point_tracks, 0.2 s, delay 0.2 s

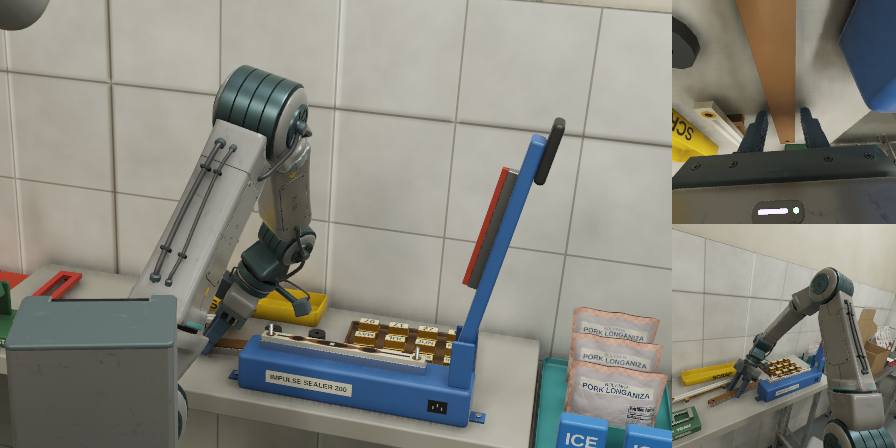R -204 184 1545, -58 74 34, -9 35 -93, 40. Base. Camera 1602, 5 -93 -36
0: (248.9, 284.1, 1.504)
1: (211.4, 329.5, 1.573)
2: (203.5, 347.0, 1.517)
base: (0.000, 0.000, 0.000)

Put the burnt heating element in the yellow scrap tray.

0: (249.2, 274.3, 1.498)
1: (211.1, 321.2, 1.563)
2: (204.0, 336.4, 1.514)
